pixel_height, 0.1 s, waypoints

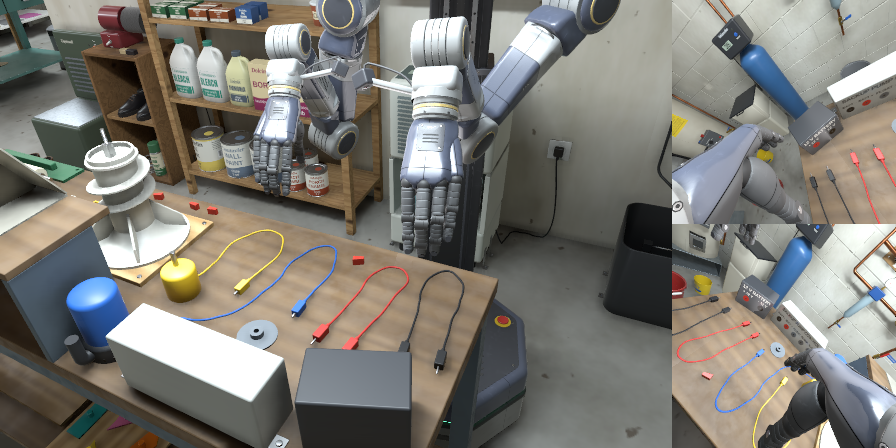R -118 484 866, 0 100 0, -23 0 -97, 96, tips 15 -12 123, 21 106 124, 4 106 125, -13 107 122, -28 104 102. L 84 424 602, 0 100 0, 23 0 97, 96, tips 15 12 123, 21 -106 124, 4 -106 125, -13 -107 122, -28 -104 102. Base. Camera 675, -4 57 82, 100 7 0

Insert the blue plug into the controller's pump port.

R291172190500500500498i497500500m500474495r500484500l500492503 L417219251500500500500 B500500500
